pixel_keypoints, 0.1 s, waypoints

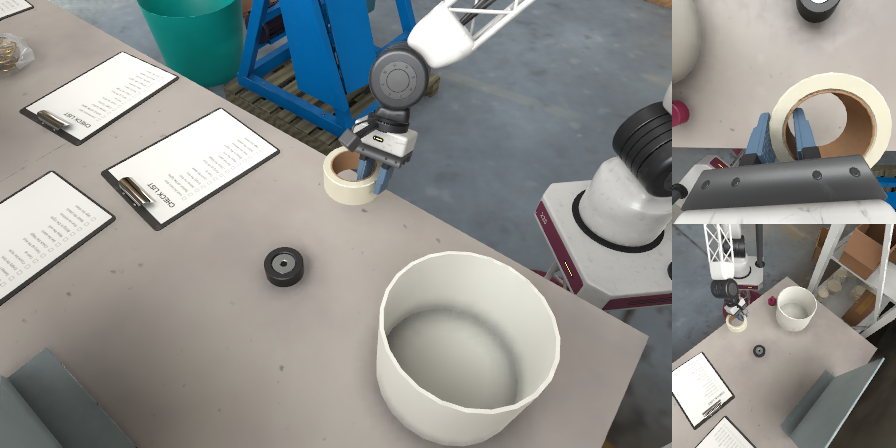R 65 -75 840, -20 85 50, -86 -39 33, 24. Camera 722, -1 -63 -78

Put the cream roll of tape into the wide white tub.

R566337433552444442541437433
